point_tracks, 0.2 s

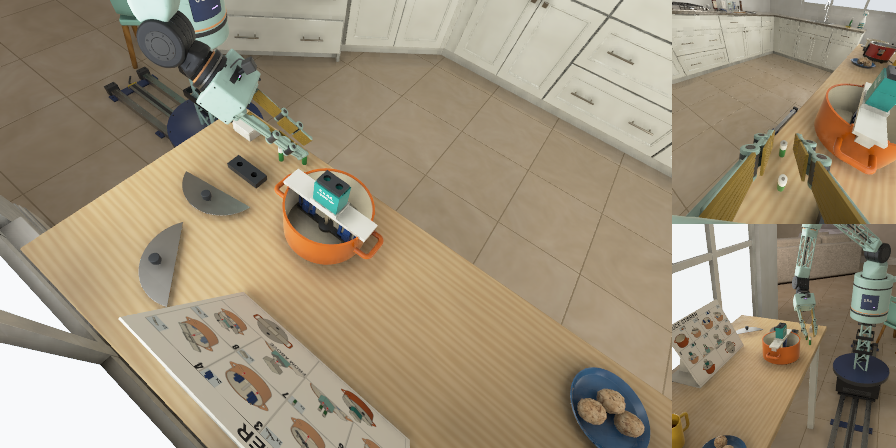R -92 -202 809, 68 46 57, -15 85 -50, 38. Base. Camera 1539, 12 -49 -86
0: (259.5, 111.3, 0.741)
1: (300.8, 134.3, 0.824)
2: (295.9, 151.2, 0.795)
base: (0.000, 0.000, 0.000)

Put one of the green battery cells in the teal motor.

0: (263.5, 114.4, 0.748)
1: (304.1, 137.1, 0.830)
2: (299.3, 153.9, 0.801)
